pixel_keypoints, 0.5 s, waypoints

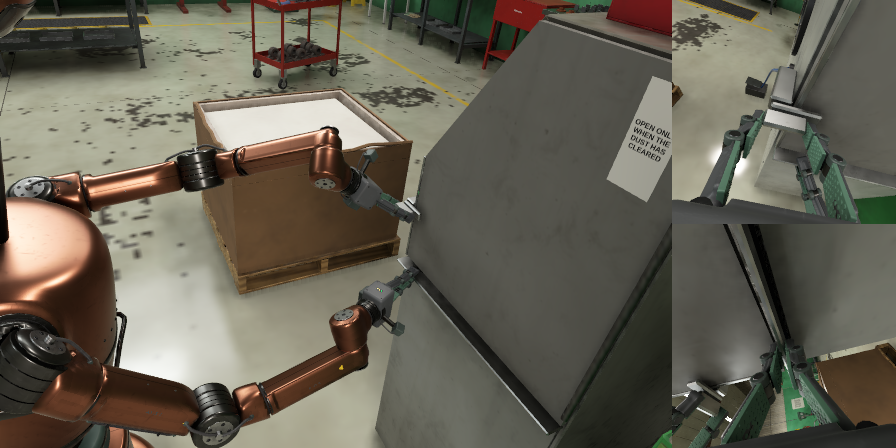R 201 138 1286, 65 -40 64, -7 82 57, 7. L 165 -38 1248, 71 32 63, 42 52 -74, 59. Camera 1697, 7 -82 -57

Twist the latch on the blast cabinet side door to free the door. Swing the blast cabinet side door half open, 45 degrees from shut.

R548608501574570502573579499 L527444518569478498554472501
